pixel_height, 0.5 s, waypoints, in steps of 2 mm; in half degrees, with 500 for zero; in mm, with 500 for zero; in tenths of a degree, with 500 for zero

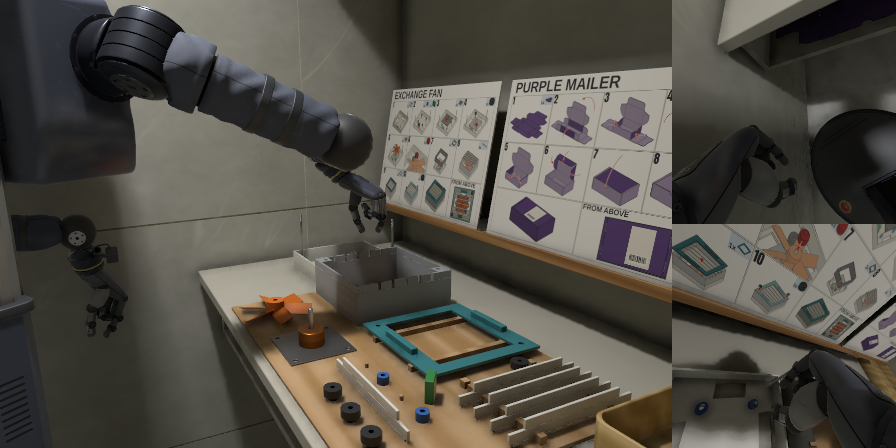R 71 275 1187, 3 100 1, 99 -3 -10, 11, tips 15 28 124, 15 66 125, 6 43 74, -10 40 66, -21 39 59. L -519 452 1039, -25 91 -32, -48 -40 -78, 10, tips 15 -29 125, 15 -64 125, 6 -44 74, -10 -40 66, -22 -39 60. Base. Camera 1189, -1 22 98, 100 3 0

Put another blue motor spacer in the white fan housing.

R371224472495514502501t500499501i500500500m500500500r500500500l500499499 L099330368500500500499t500500500i499499500m500500499r500500500l500500500
